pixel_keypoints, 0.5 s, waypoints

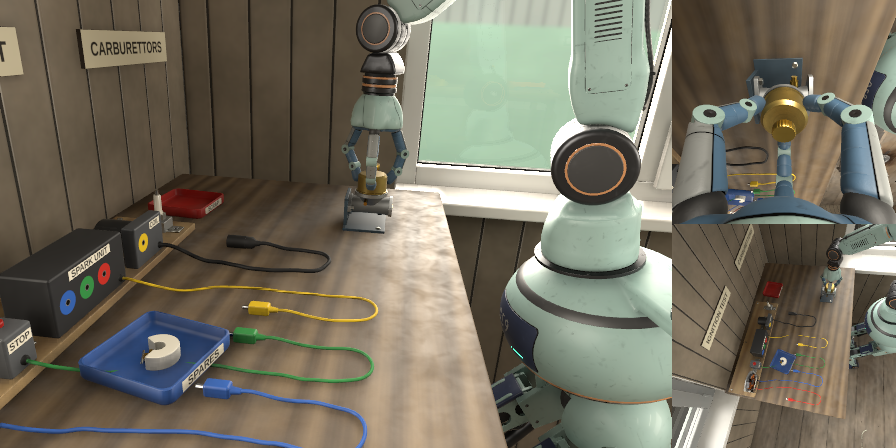R 67 -84 891, -5 93 35, 78 25 -57, 49, tips 0 -32 146, 29 16 146, -28 16 146. Base. Camera 325, 4 -93 -36

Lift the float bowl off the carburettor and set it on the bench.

R540326498523421493548430503t500512497i485492495m515490495
